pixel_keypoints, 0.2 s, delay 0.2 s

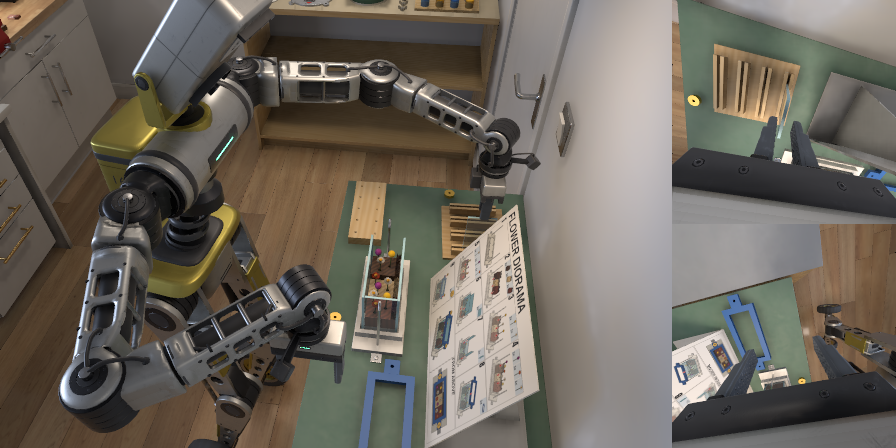R -40 243 935, 2 71 70, -99 -10 13, 78. L 342 -32 1304, 2 70 71, -12 71 -70, 20. Base. Camera 1065, -2 -71 -71

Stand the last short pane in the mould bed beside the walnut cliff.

R471655500 L653432515
